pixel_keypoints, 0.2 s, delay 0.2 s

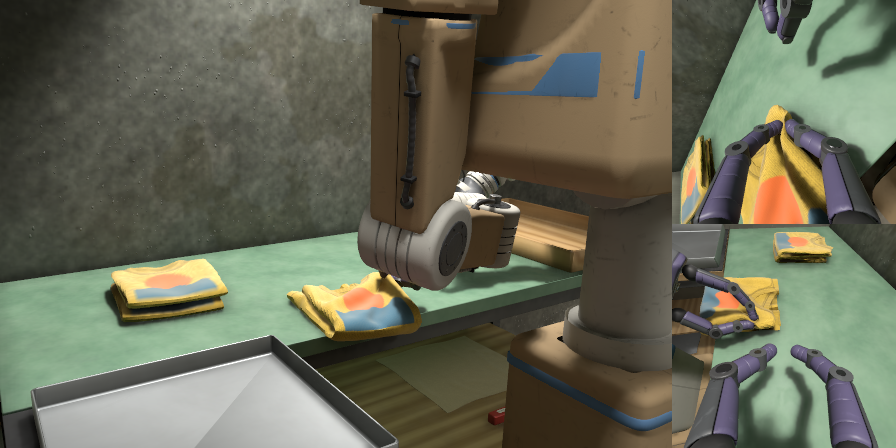R 148 28 1112, -76 65 -10, -32 -23 92, 15, tips 0 -16 146, 0 15 147. L 93 88 1036, -33 42 84, 75 66 -3, 0, tips 0 9 147, 0 -8 148. Base. Camera 1175, 1 -97 -24

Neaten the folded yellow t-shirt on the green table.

R627459500584526498574517502t500500500i500500500 L583542504557588504548576504t500485493i500521489
